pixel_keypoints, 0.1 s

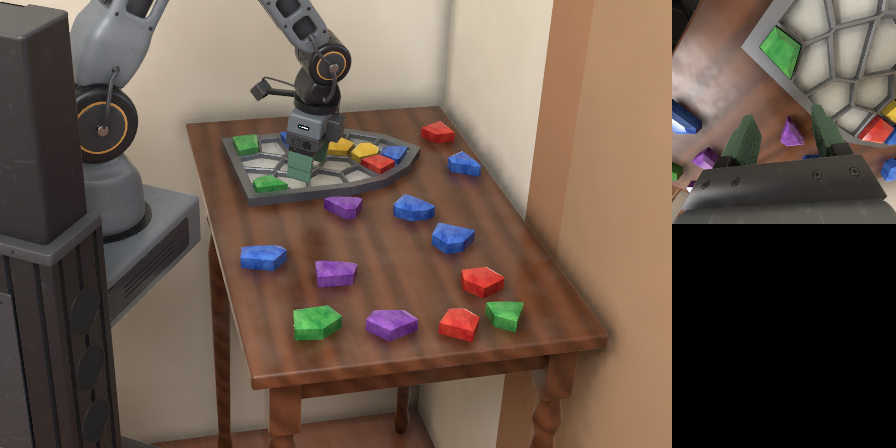R -46 -98 1796, -14 83 54, 32 -48 82, 63. Base. Camera 1680, 3 -86 -50

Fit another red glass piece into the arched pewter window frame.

R500331471478448475507418471 B500500500
